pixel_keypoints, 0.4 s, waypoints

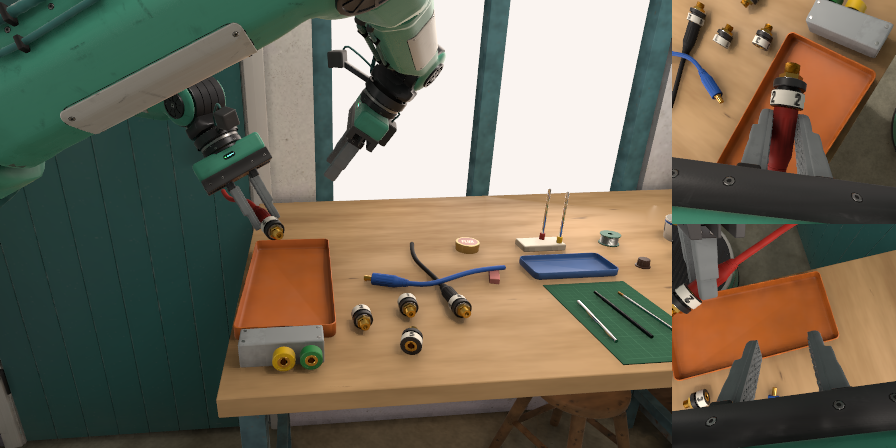R -3 -98 776, -55 68 49, 6 -55 83, 43. L -112 -10 732, 50 86 8, -83 51 -22, 21. Camera 1208, -1 -93 -36

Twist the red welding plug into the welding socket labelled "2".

R539324500 L420411505420526469433523459
